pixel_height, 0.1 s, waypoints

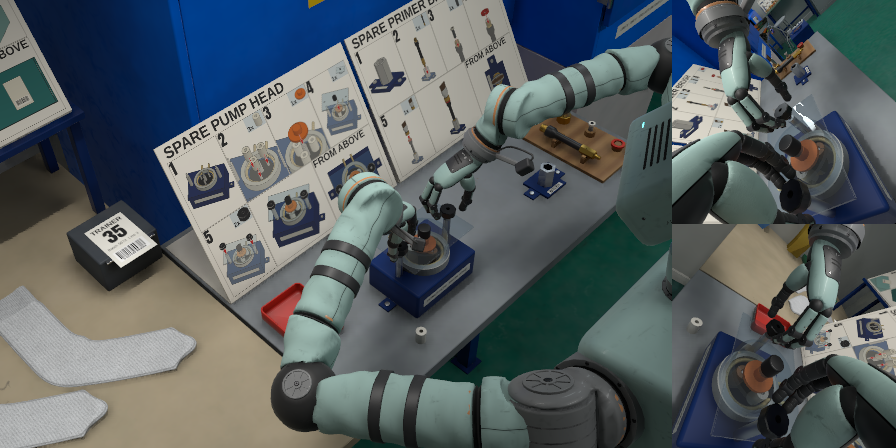R 164 1028 1043, 2 100 1, -97 2 -24, 34, tips 13 15 104, 20 62 105, 5 62 105. L 76 1027 957, -1 100 0, -42 -1 -91, 34, tips 13 -16 105, 20 -62 105, 5 -63 106. Base. Camera 1160, -2 71 70, 100 3 0

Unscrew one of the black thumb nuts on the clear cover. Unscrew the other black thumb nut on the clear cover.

R448207133500578501499t500500500i501500500m500500500 L399245134499578499501t500501500i500500500m500500500 B500501500
